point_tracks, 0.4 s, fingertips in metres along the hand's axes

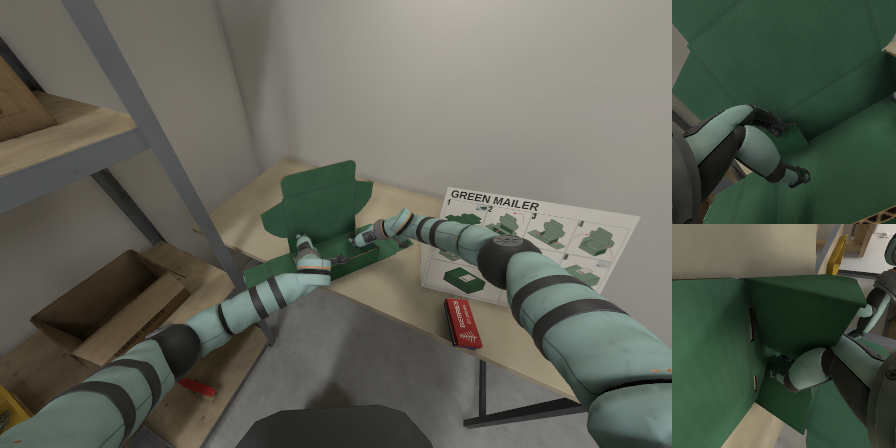R 66 49 784, -30 -4 95, -85 46 -26, 0, tips 18 35 102, 18 45 105, 3 39 104. L -82 83 705, 4 32 95, 50 81 -30, 60, tips 12 -3 104, 17 -75 105, 3 -76 105. Base. Head -3 39. Camera 612, 1 -71 -71
0: (369.1, 240.9, 0.670)
1: (356.1, 235.7, 0.787)
2: (351.3, 238.4, 0.782)
3 thumb: (0.018, 0.035, 0.102)
4 index: (0.018, 0.045, 0.105)
5 middle: (0.003, 0.039, 0.104)
10: (302.4, 239.9, 0.591)
11: (315.2, 260.4, 0.693)
12: (303.2, 238.9, 0.717)
13 thumb: (0.012, -0.003, 0.104)
14 index: (0.017, -0.075, 0.105)
15 middle: (0.003, -0.076, 0.105)
base: (0.000, 0.000, 0.000)
head: (-0.049, 0.679)

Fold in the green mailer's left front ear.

0: (370.1, 243.7, 0.676)
1: (356.2, 236.8, 0.791)
2: (351.5, 239.5, 0.786)
3 thumb: (0.018, 0.066, 0.082)
4 index: (0.015, 0.020, 0.091)
5 middle: (0.005, 0.029, 0.097)
10: (293.2, 240.1, 0.513)
11: (311.8, 263.6, 0.612)
12: (298.3, 239.8, 0.639)
13 thumb: (0.013, -0.002, 0.105)
14 index: (0.017, -0.076, 0.105)
